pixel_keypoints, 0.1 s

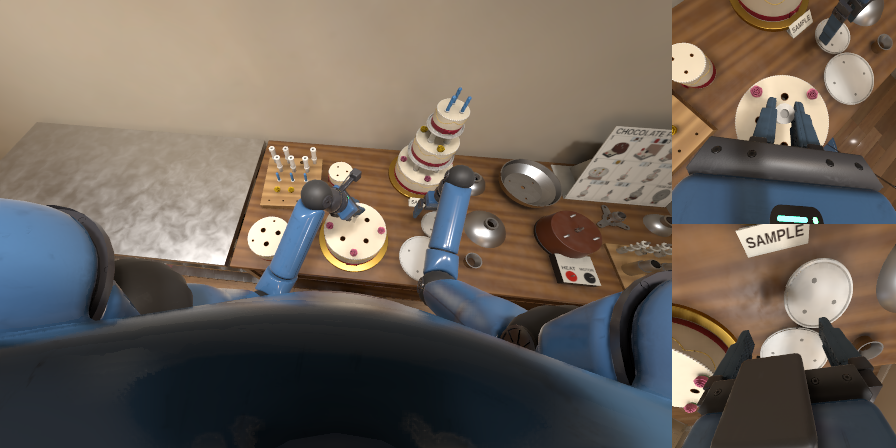R 350 -34 838, 0 43 90, 99 10 -5, 94. L 69 -54 723, 52 6 85, 52 77 -37, 23. Base. Camera 854, 0 -43 -90

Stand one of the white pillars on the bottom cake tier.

R606459500 L510487494531500492527487489 B500500500
